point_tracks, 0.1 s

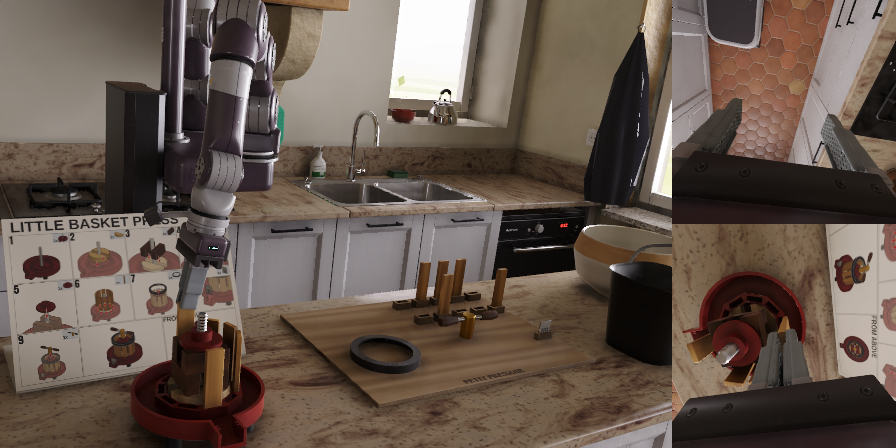R -249 127 1149, -27 95 15, -51 -27 82, 8. L -382 -312 2081, -10 96 26, -50 -27 82, 94. Base. Camera 623, 10 -96 -26
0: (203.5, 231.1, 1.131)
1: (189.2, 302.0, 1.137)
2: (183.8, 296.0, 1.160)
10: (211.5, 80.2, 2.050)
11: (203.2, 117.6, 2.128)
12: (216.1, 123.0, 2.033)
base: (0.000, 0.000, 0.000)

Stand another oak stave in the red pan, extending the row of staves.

0: (204.3, 231.8, 1.130)
1: (189.2, 301.8, 1.141)
2: (185.3, 297.5, 1.157)
10: (211.5, 80.2, 2.049)
11: (203.2, 117.6, 2.127)
12: (216.2, 123.0, 2.033)
